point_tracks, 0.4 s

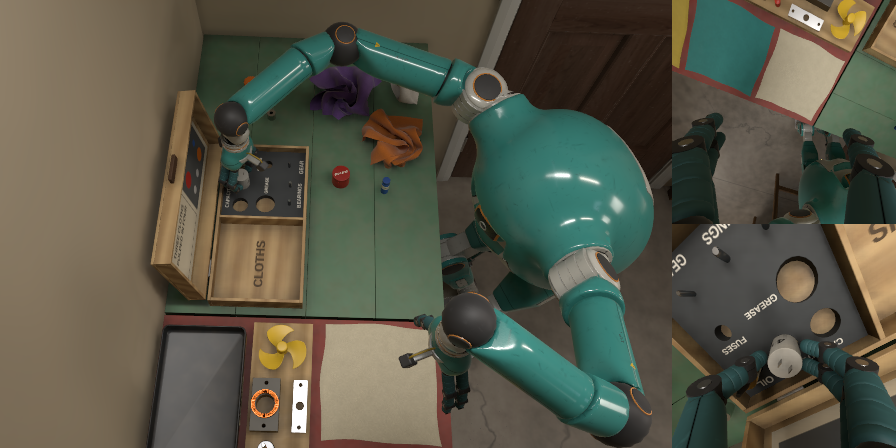R -227 -115 1504, -5 43 90, -52 76 -39, 36, tips 0 -27 145, 12 25 146, -12 26 146. L 167 230 1043, -4 44 90, -32 -86 40, 126, tips 0 75 145, 12 -74 147, -12 -74 147. Base. Camera 2126, 4 -44 -90
0: (235.9, 148.1, 1.396)
1: (247.3, 166.5, 1.515)
2: (234.0, 183.5, 1.493)
3: (0.000, -0.027, 0.145)
4: (0.012, 0.025, 0.146)
5: (-0.012, 0.026, 0.146)
10: (450.1, 342.1, 0.935)
11: (418.8, 320.8, 1.072)
12: (452.7, 403.9, 1.013)
13: (0.000, 0.075, 0.145)
14: (0.012, -0.074, 0.147)
15: (-0.012, -0.074, 0.147)
base: (0.000, 0.000, 0.000)

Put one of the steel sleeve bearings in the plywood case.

0: (235.5, 145.9, 1.388)
1: (247.6, 163.8, 1.508)
2: (233.0, 182.4, 1.484)
3: (0.000, -0.030, 0.145)
4: (0.012, 0.028, 0.146)
5: (-0.012, 0.029, 0.146)
